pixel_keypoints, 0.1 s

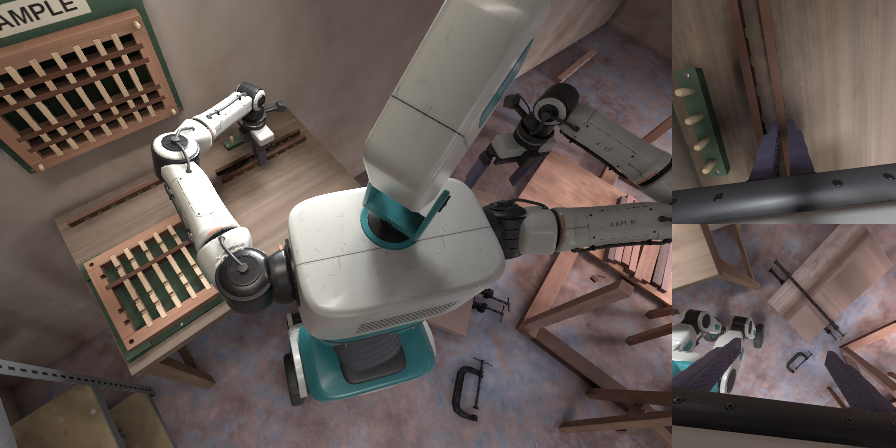R 391 -102 884, -9 47 88, 97 -17 19, 128. L -245 -208 1132, -9 47 88, 62 71 -32, 11. Base. Camera 1729, 9 -48 -87

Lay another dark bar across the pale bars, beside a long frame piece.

L420362494426404496422397493 B500500500
